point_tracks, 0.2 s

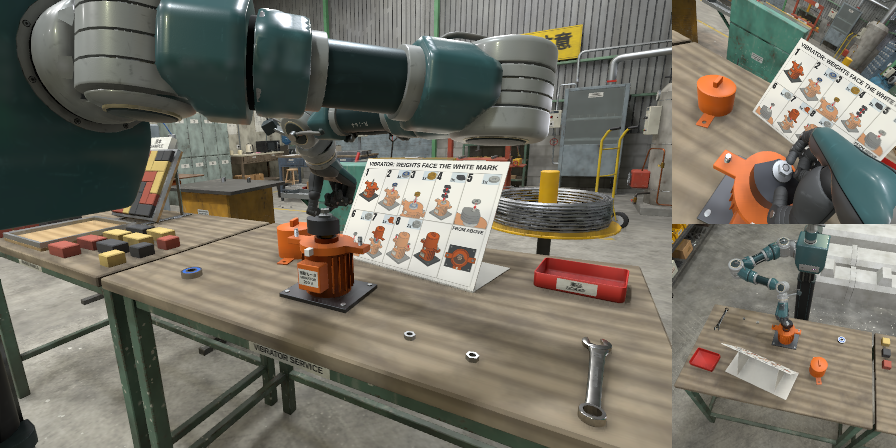R -27 -18 780, -13 93 34, 55 -22 81, 16, tips 17 26 107, 17 71 109, 7 43 75, -10 40 66, -21 39 59. Base. Camera 1190, -4 -97 -23
0: (329.5, 157.1, 0.738)
1: (317.0, 215.9, 0.765)
2: (327.0, 212.4, 0.794)
3: (0.017, 0.026, 0.107)
4: (0.017, 0.071, 0.109)
5: (0.007, 0.043, 0.075)
6: (-0.010, 0.040, 0.066)
7: (-0.021, 0.039, 0.059)
base: (0.000, 0.000, 0.000)

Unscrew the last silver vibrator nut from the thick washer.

0: (324.3, 157.2, 0.756)
1: (312.4, 214.8, 0.782)
2: (321.9, 211.6, 0.810)
3: (0.017, 0.026, 0.106)
4: (0.017, 0.068, 0.108)
base: (0.000, 0.000, 0.002)
